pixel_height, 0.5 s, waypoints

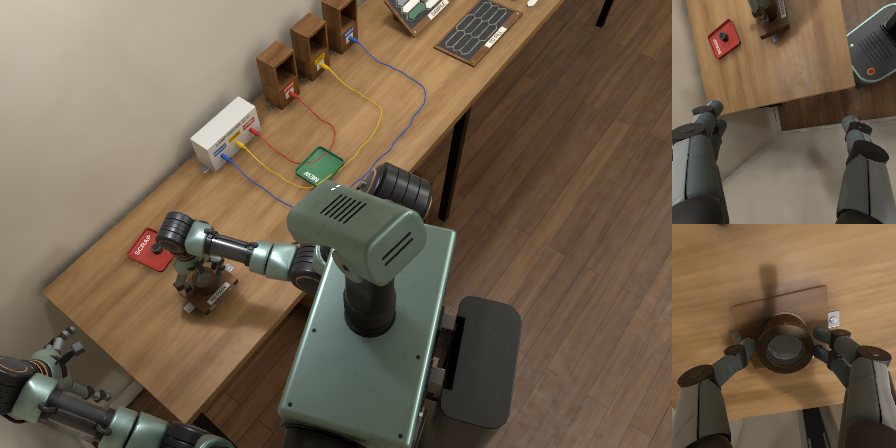R -403 1310 649, 0 100 2, 74 -1 67, 62, tips 0 -40 145, 12 39 147, -12 39 146. L -559 1115 367, 9 90 42, 58 30 -76, 126, tips 0 75 145, 12 -74 147, -12 -74 147. Base. Camera 1368, -5 85 52, 100 5 0

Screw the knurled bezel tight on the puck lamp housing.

R203278057501379500501i500500500m500500500 L084364252500500500500
